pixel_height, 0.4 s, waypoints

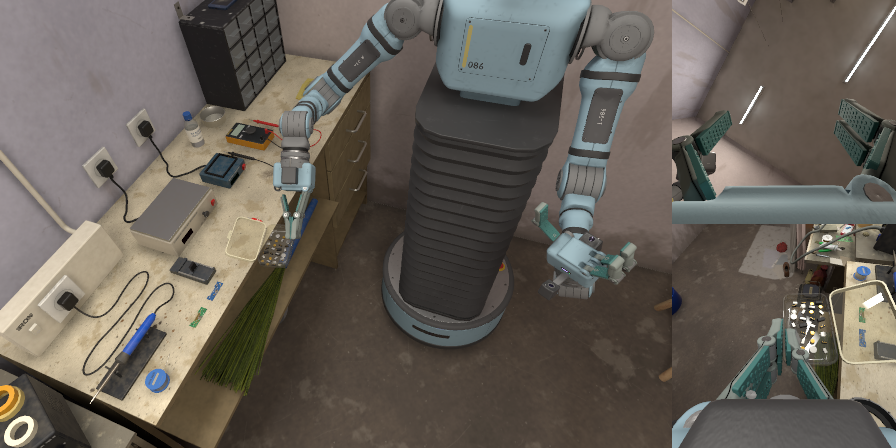R -141 730 580, -8 63 -77, -99 5 14, 2. L 338 537 408, -34 -93 -15, 60 -9 -80, 120. Camera 902, -5 77 63, 100 6 0

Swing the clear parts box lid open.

R260227081503529504499 L579228366500500500500
